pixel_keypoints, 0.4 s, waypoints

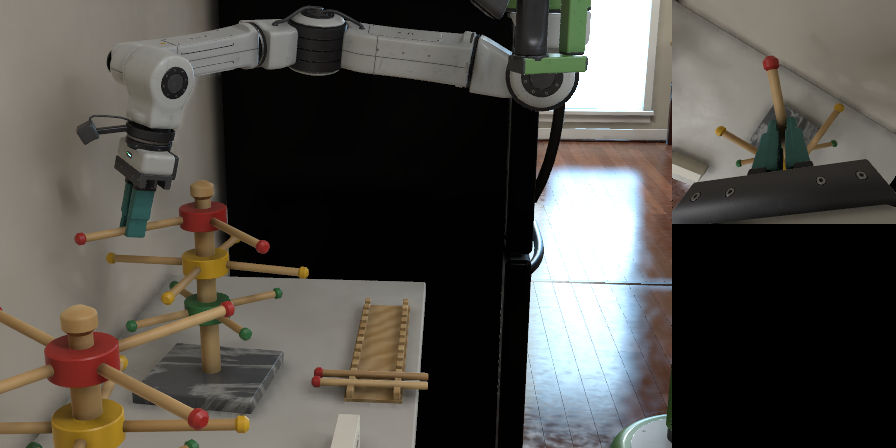R -297 4 1403, -22 94 26, -54 -34 77, 11. Base. Camera 671, -1 -96 -28

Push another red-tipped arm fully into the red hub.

R323398484304509504298497497 B500500500
